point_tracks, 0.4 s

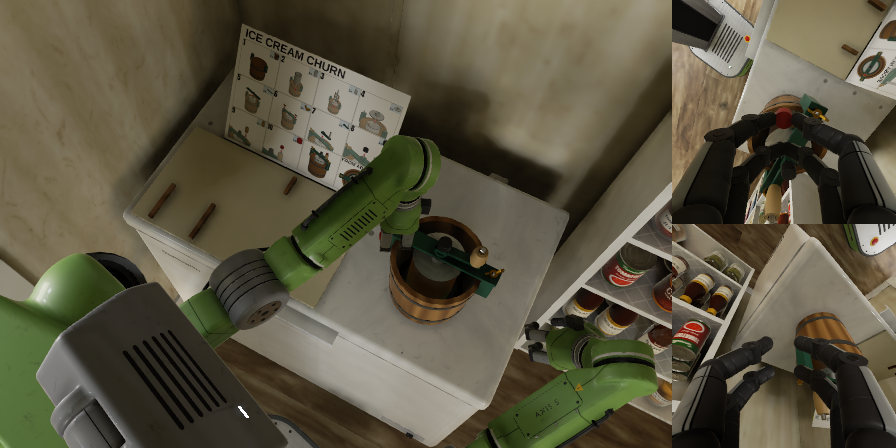R 376 196 1135, -9 -2 100, -98 18 -8, 21, tips 18 -19 147, 18 19 147, -18 19 147, -18 -19 147. L 108 20 1180, 0 43 90, 8 -90 43, 13, tips 19 14 146, 18 -15 146, -18 -4 145, -18 5 145. Base. Camera 1370, 0 -43 -90
0: (578.6, 348.0, 1.015)
1: (558.2, 331.6, 1.137)
2: (535.9, 336.1, 1.133)
3: (0.018, -0.019, 0.147)
4: (0.018, 0.019, 0.147)
5: (-0.018, 0.019, 0.147)
6: (-0.018, -0.019, 0.147)
10: (400.0, 203.5, 1.072)
11: (394.2, 225.7, 1.187)
12: (393.5, 241.7, 1.173)
13: (0.019, 0.014, 0.146)
14: (0.018, -0.015, 0.146)
15: (-0.018, -0.004, 0.145)
16: (-0.018, 0.005, 0.145)
base: (0.000, 0.000, 0.000)

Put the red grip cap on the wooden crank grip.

0: (578.7, 348.0, 1.016)
1: (558.3, 331.6, 1.137)
2: (536.0, 336.1, 1.133)
5: (-0.018, 0.020, 0.146)
10: (458.7, 202.5, 1.032)
11: (448.1, 228.9, 1.144)
12: (447.0, 238.9, 1.135)
13: (0.019, -0.018, 0.126)
14: (0.018, 0.030, 0.114)
15: (-0.018, 0.036, 0.112)
16: (-0.018, -0.035, 0.113)
